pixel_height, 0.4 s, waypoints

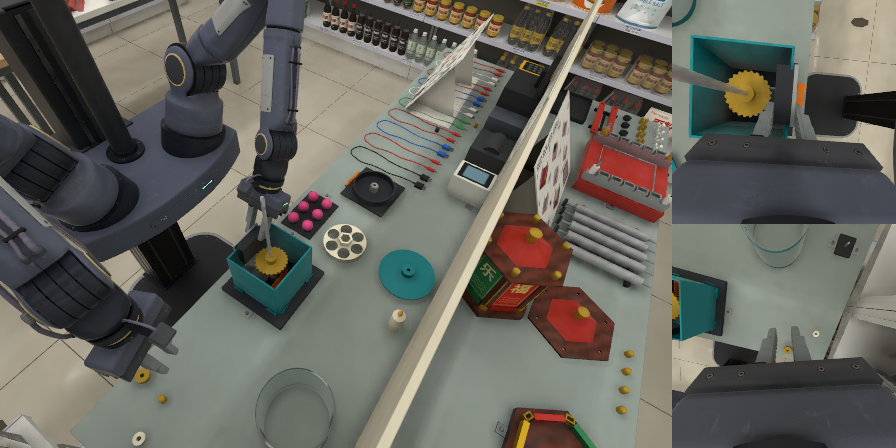R -235 612 178, 20 98 -5, -23 0 -97, 20. L -143 711 505, -24 90 -36, -84 -1 54, 28. Base. Camera 865, 5 80 60, 100 -7 0

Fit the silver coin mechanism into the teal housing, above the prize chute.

R163357253500500500500 L255233140500500500512
